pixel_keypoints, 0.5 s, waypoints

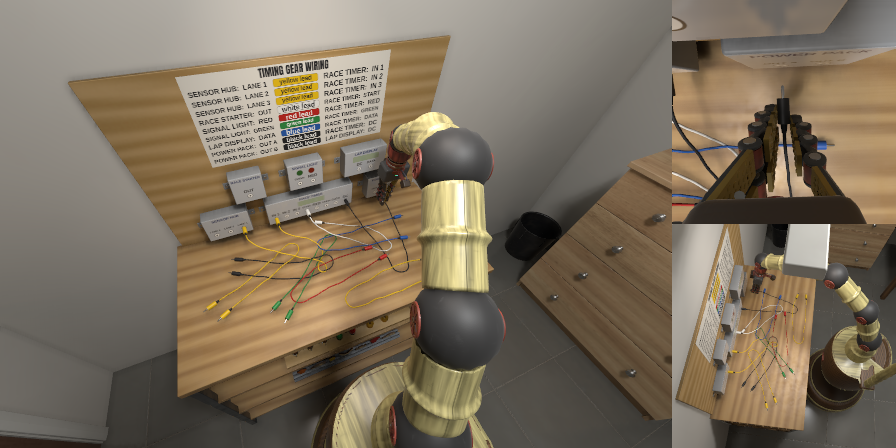R 182 -101 1020, -7 55 84, 93 -27 25, 12. Base. Head -22 48. Camera 777, 0 -67 -75

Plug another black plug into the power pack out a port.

R552429512543461513547459510 B500500500 E501500
